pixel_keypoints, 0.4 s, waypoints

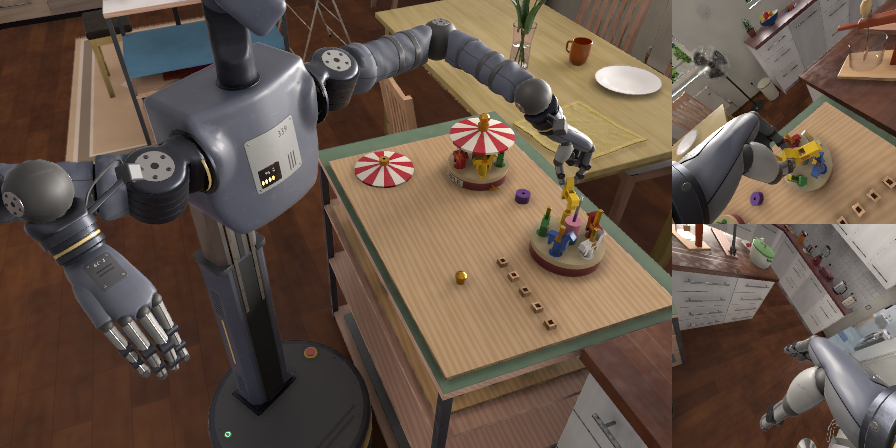R -241 141 720, 5 74 67, 76 40 -51, 96, tips 15 -12 123, 21 106 124, 4 106 125, -13 107 122, -28 104 102. L 519 -100 1231, 6 83 55, -99 10 -4, 5, tips 15 -33 124, 16 -60 125, 7 -45 63, -10 -42 56, -22 -42 51. Base. Camera 1903, -5 -74 -67

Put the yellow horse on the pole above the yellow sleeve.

R287566500 L744332515734407514740404518t501488496i502512496m500500500r500501500l500500501 B500500500
